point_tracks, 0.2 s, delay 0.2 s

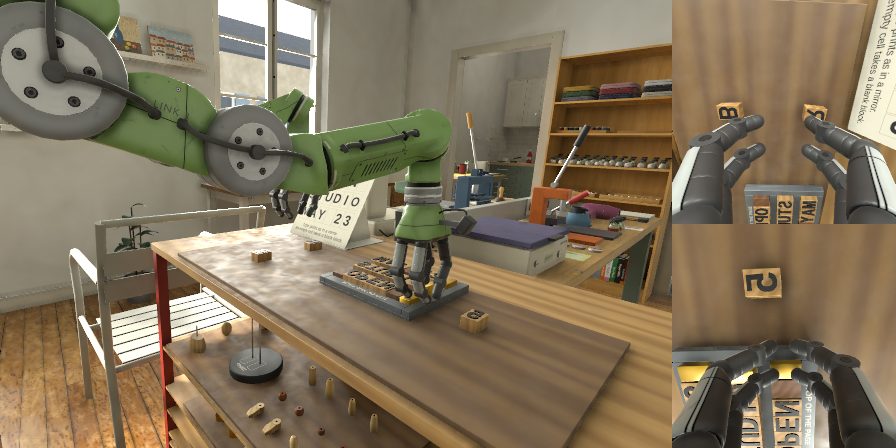R 147 114 637, 3 99 16, -73 13 -67, 12, tips 19 -14 147, 18 14 147, -18 15 145, -18 -14 145. L -103 -32 953, -3 98 20, 73 -12 67, 43, tips 18 29 147, 18 -30 146, -18 -29 147, -18 29 146. Base. Camera 285, 3 -98 -20
0: (422.0, 220.3, 0.618)
1: (426.7, 287.8, 0.648)
2: (415.7, 292.4, 0.626)
3: (0.019, -0.014, 0.147)
4: (0.018, 0.014, 0.147)
5: (-0.018, 0.015, 0.145)
6: (-0.018, -0.014, 0.145)
10: (295.0, 162.8, 0.929)
11: (304.3, 209.4, 0.975)
12: (284.3, 211.7, 0.932)
13: (0.018, 0.029, 0.147)
14: (0.018, -0.030, 0.146)
15: (-0.018, -0.029, 0.147)
16: (-0.018, 0.029, 0.146)
base: (0.000, 0.000, 0.000)

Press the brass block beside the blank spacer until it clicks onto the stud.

0: (420.5, 227.8, 0.621)
1: (425.1, 295.2, 0.648)
2: (414.1, 299.9, 0.627)
5: (-0.018, 0.013, 0.147)
6: (-0.018, -0.015, 0.148)
10: (295.7, 163.3, 0.929)
11: (304.9, 209.8, 0.975)
12: (285.0, 212.2, 0.932)
15: (-0.018, -0.030, 0.147)
16: (-0.018, 0.030, 0.146)
